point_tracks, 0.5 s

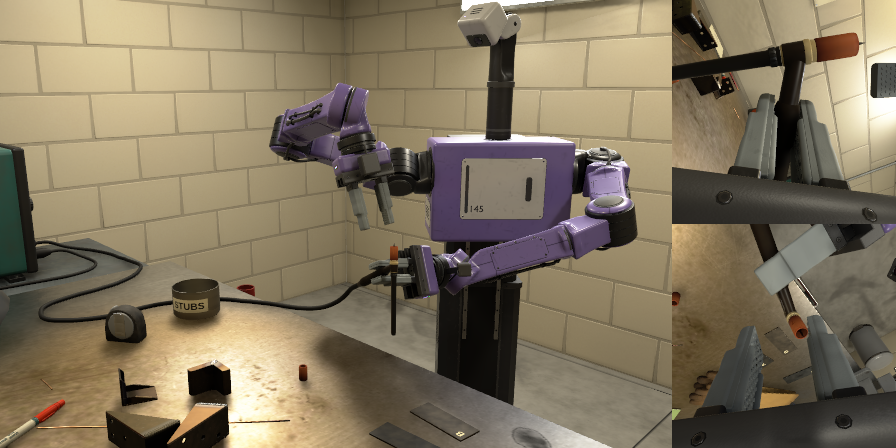R 71 -6 1089, 24 97 -4, 93 -22 28, 36. L 79 88 1109, -79 -4 -61, -15 -95 26, 17. Camera 479, -1 -98 -22
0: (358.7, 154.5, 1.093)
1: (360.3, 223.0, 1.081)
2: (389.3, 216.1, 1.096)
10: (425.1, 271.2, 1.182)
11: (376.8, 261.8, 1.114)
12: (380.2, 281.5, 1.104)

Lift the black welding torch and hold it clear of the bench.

0: (370.2, 154.9, 1.085)
1: (366.2, 224.1, 1.079)
2: (397.0, 218.8, 1.086)
10: (424.2, 271.0, 1.182)
11: (376.9, 266.1, 1.112)
12: (378.8, 276.8, 1.107)
